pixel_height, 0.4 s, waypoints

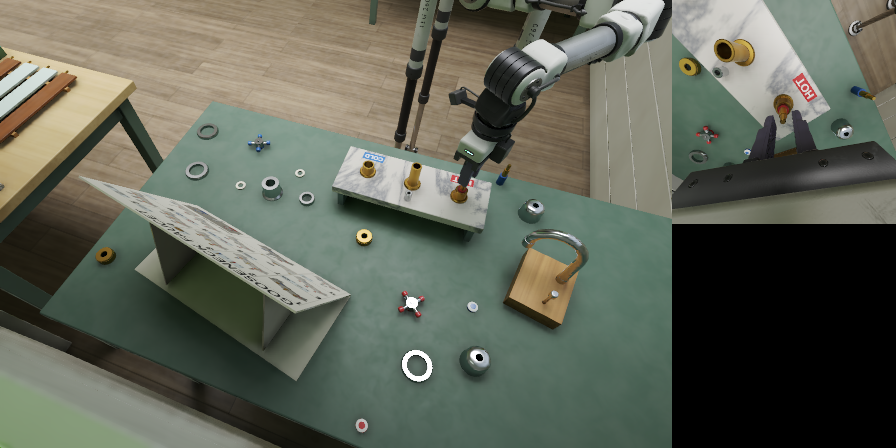R 262 573 483, 0 100 0, 69 1 72, 24. Base. Camera 719, 0 84 54, 100 0 0

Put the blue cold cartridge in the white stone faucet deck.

R492154171500491500506
